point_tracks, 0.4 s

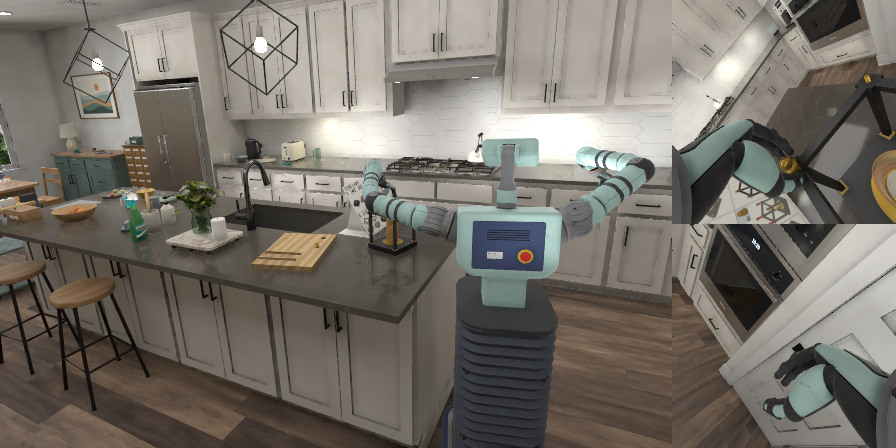R 1155 -116 1845, 6 95 31, 95 4 -30, 26, tips 13 19 105, 20 59 106, 6 58 105. L 267 -111 2160, 6 95 31, -78 24 -58, 24, tips 13 -21 104, 20 -57 105, 5 -58 105. Base. Camera 786, -6 -95 -31
0: (610.7, 168.0, 1.807)
1: (600.6, 195.7, 1.851)
2: (613.1, 195.9, 1.838)
3: (0.013, 0.019, 0.105)
4: (0.020, 0.059, 0.106)
5: (0.006, 0.058, 0.105)
10: (388.1, 177.1, 2.123)
11: (385.6, 201.7, 2.147)
12: (391.8, 199.9, 2.173)
13: (0.013, -0.021, 0.104)
14: (0.020, -0.057, 0.105)
15: (0.005, -0.058, 0.105)
base: (0.000, 0.000, 0.000)

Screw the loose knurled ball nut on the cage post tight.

0: (610.7, 167.9, 1.806)
1: (600.6, 195.7, 1.851)
2: (613.1, 195.9, 1.837)
3: (0.012, 0.019, 0.104)
5: (0.006, 0.059, 0.105)
10: (388.0, 177.1, 2.122)
11: (387.4, 202.0, 2.140)
12: (389.7, 199.7, 2.179)
13: (0.012, -0.021, 0.104)
14: (0.020, -0.058, 0.105)
